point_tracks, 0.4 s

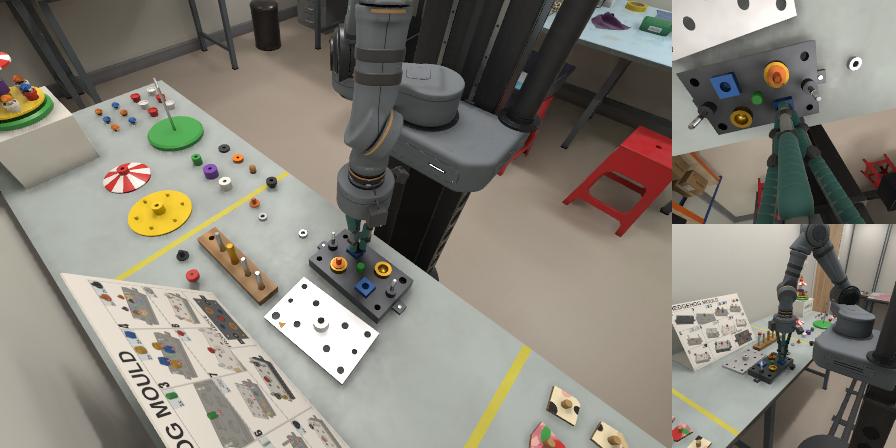R 47 42 734, -3 62 78, -97 -19 12, 10. Base. Camera 657, 3 -63 -78
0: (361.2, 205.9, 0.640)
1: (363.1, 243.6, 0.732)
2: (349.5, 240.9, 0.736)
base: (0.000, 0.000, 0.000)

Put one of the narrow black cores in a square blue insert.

0: (361.3, 206.4, 0.641)
1: (360.8, 243.6, 0.734)
2: (351.7, 241.7, 0.736)
